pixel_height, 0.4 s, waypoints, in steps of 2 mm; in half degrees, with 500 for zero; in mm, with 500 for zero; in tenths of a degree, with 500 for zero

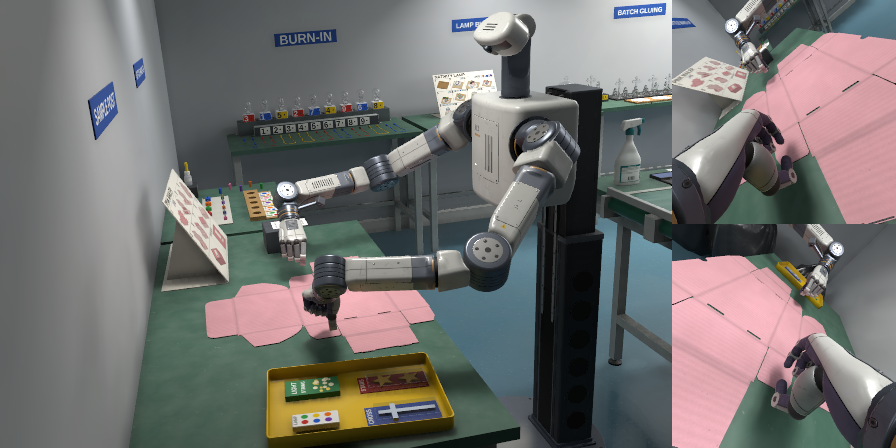R -150 708 1794, 3 99 -15, 19 -16 -97, 10, tips 18 29 106, 18 65 107, 6 44 75, -10 40 66, -22 39 60. L -65 706 1413, -3 99 16, 24 16 -96, 10, tips 17 -29 106, 18 -64 107, 6 -43 75, -10 -40 66, -21 -39 60. Base. Camera 1544, -2 31 95, 100 7 0

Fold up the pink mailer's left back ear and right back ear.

R302268413499498500501t499500500i500500500m500500500r500500500l500500500 L327326414501504502501t500499500i500500500m500500500r500500500l500500500
